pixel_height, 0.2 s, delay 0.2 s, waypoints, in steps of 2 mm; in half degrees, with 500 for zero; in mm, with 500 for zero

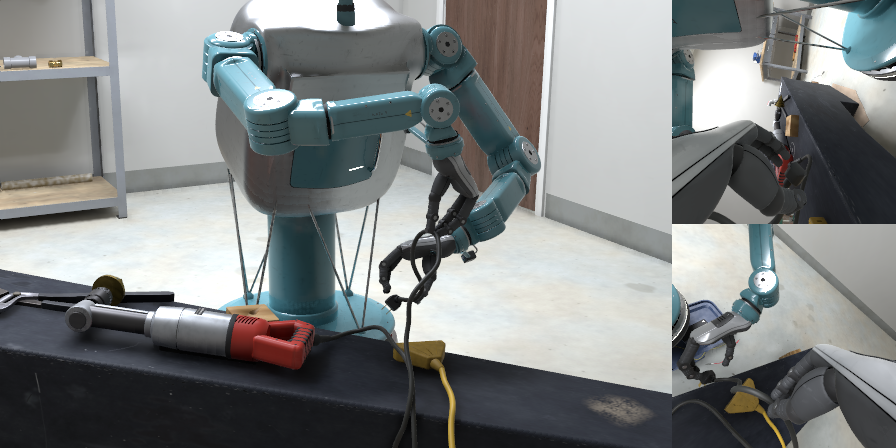R 183 461 1626, -39 91 -12, 88 41 26, 3, tips 13 31 126, 20 49 125, 8 49 126. L 130 621 1736, -34 74 -59, 94 31 -15, 46, tips 15 -17 124, 21 -77 125, 4 -78 126. Camera 1101, 0 27 96, 100 0 0

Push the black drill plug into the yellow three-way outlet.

R438227320500500500497t506534486i499484492m497490494 L401292240511507509500t499500500i500500500m500500500
